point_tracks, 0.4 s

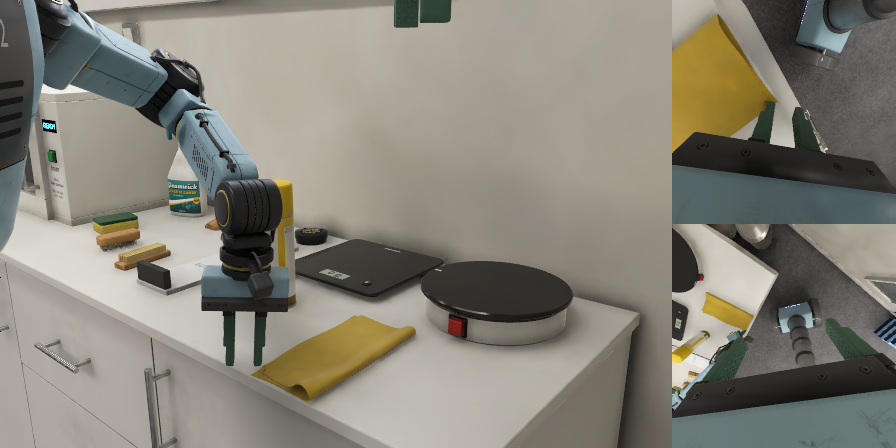R 65 -167 490, 1 96 27, 6 27 -96, 110. L -125 178 854, -6 96 26, -99 -3 -12, 26. Camera 432, -1 -96 -27
0: (422.3, -165.6, 0.457)
1: (404.4, 12.5, 0.553)
2: (435.9, 3.0, 0.428)
10: (245.3, 270.7, 0.823)
11: (226.0, 354.0, 0.852)
12: (260.1, 354.2, 0.857)

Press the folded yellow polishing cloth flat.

0: (421.9, -165.9, 0.457)
1: (404.1, 12.4, 0.552)
2: (435.6, 2.8, 0.428)
10: (276.1, 237.8, 0.842)
11: (256.6, 321.7, 0.866)
12: (289.3, 319.9, 0.878)
